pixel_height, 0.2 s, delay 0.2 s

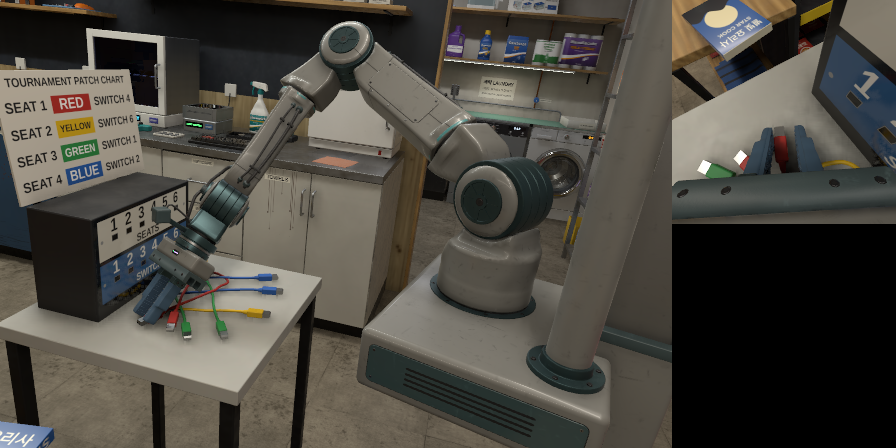R -274 436 716, -46 74 -49, -73 0 68, 24. Base. Camera 453, 3 33 94, 100 -10 0

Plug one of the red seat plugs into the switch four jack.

R153310016509495493496 B500500500
